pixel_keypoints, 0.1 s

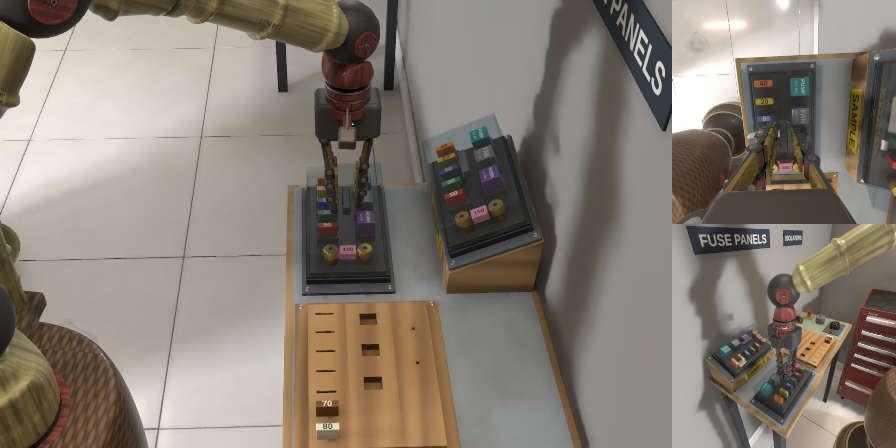R 16 -45 1276, 0 74 67, 100 -2 2, 24. Camera 906, 0 -74 -68

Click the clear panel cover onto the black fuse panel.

R510358499487454499533453500
